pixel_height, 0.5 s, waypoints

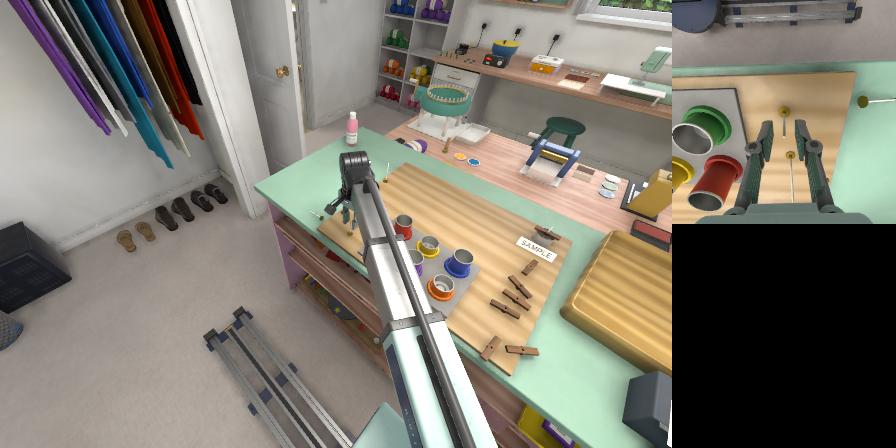R 49 646 603, 0 100 0, -73 1 69, 28. Base. Camera 724, 0 74 68, 100 0 0

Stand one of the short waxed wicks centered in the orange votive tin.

R350221078500500500472 B500500500
